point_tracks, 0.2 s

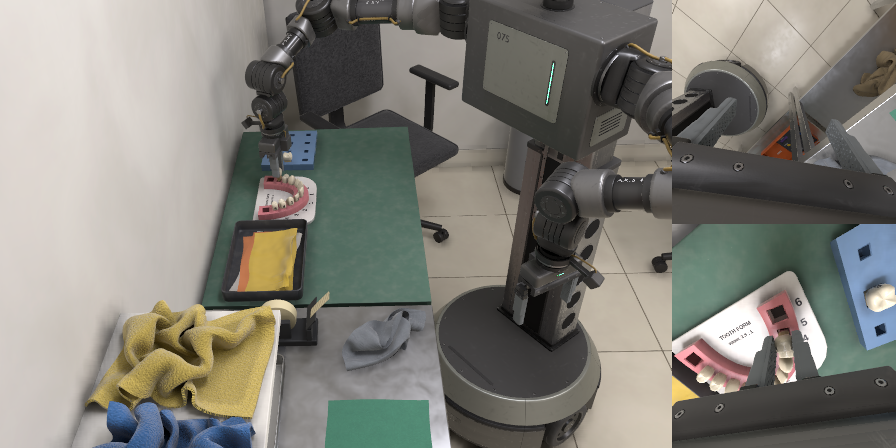R -164 -152 1841, 5 78 63, 29 -61 73, 20. L 405 161 1280, 5 77 63, -89 32 -33, 108. Base. Camera 1096, -5 -78 -63
0: (272.2, 132.4, 1.765)
1: (274.3, 173.1, 1.826)
2: (279.3, 165.3, 1.855)
10: (551.7, 260.1, 1.203)
11: (515.7, 317.1, 1.259)
12: (566.9, 293.6, 1.300)
base: (0.000, 0.000, 0.000)

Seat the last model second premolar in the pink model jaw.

0: (272.3, 133.8, 1.768)
1: (275.7, 172.3, 1.836)
2: (278.2, 168.4, 1.851)
10: (551.7, 260.2, 1.203)
11: (515.7, 317.2, 1.259)
12: (566.9, 293.6, 1.300)
